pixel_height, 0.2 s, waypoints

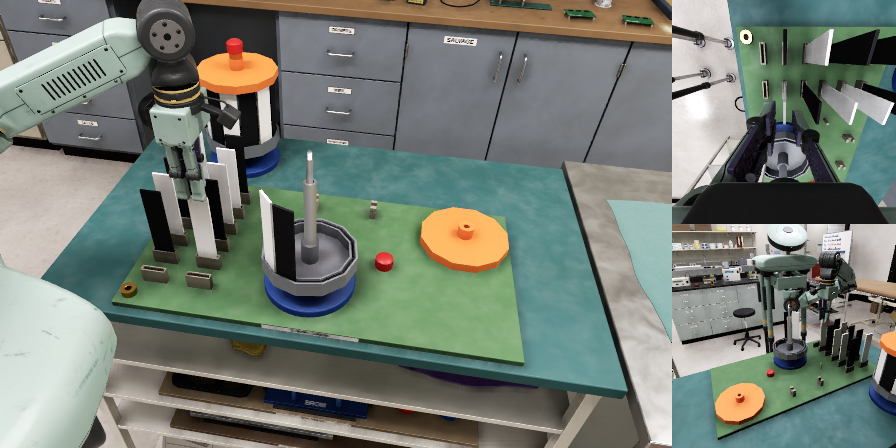R -209 495 665, 0 100 0, 16 0 99, 21. Base. Camera 693, 2 65 76, 100 -3 0

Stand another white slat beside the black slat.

R194188188500500500501
